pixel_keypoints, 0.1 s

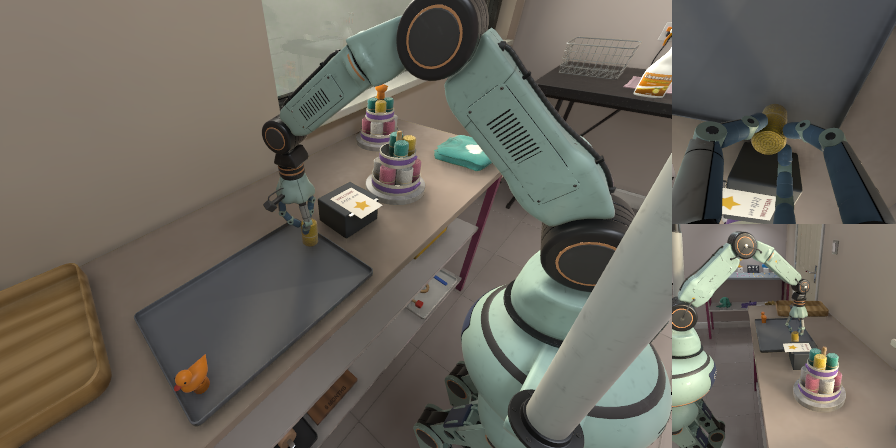R -93 -2 801, 6 76 64, -47 -55 69, 27, tips 0 -30 146, 6 4 144, -24 15 146. Base. Camera 595, -5 -77 -64

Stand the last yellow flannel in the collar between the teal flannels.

R459418476468484484463474472t500507498i497498498m506494498
